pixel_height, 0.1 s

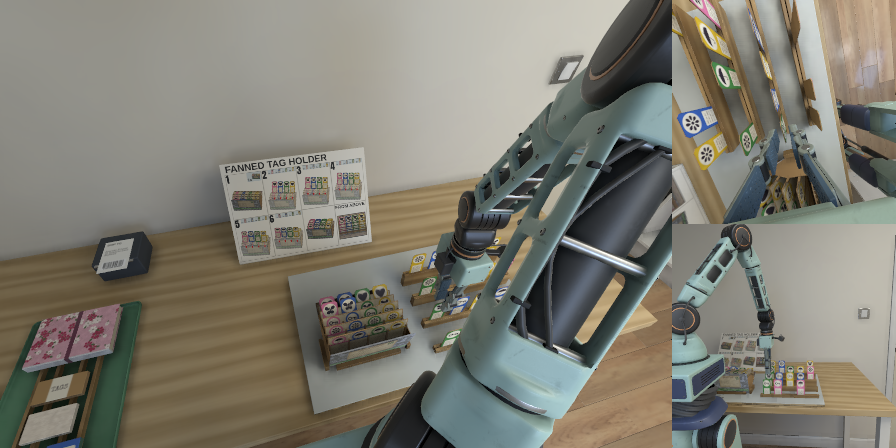R 252 650 403, 0 100 0, 26 0 -97, 20. Base. Head -15 45. Camera 782, 0 71 71, 100 0 0

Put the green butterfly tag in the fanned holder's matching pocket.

R442300118500500500500 B500500500 E500500
